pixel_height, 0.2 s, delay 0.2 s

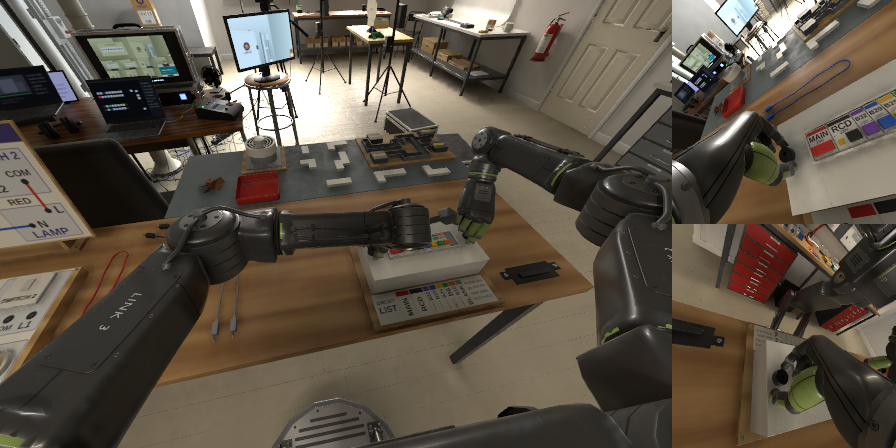R 344 472 412, -1 100 -1, -27 -1 -96, 20, tips 15 22 124, 15 71 125, 6 43 74, -10 40 66, -22 39 60. L 90 472 359, -1 100 0, 34 1 -94, 11, tips 15 -28 125, 15 -64 126, 6 -44 74, -10 -40 66, -22 -39 59. Camera 567, 0 73 69, 100 0 0

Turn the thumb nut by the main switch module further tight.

R467232095500500500499t500500500i500500500m500501499r500500500l500500500 L372249095500576500489t502474490i505527489m500500495r500500496l501500496
